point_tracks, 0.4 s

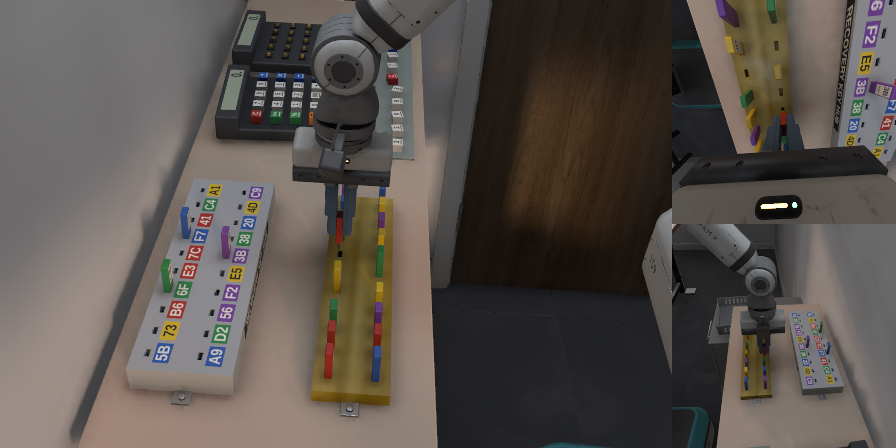R 5 -1 979, -3 79 62, -100 -6 3, 7. Camera 636, 3 -79 -62
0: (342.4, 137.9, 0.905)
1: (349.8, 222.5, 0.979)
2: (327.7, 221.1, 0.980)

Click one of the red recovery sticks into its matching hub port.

0: (277.4, 103.2, 0.898)
1: (286.8, 190.9, 0.972)
2: (270.4, 189.9, 0.973)
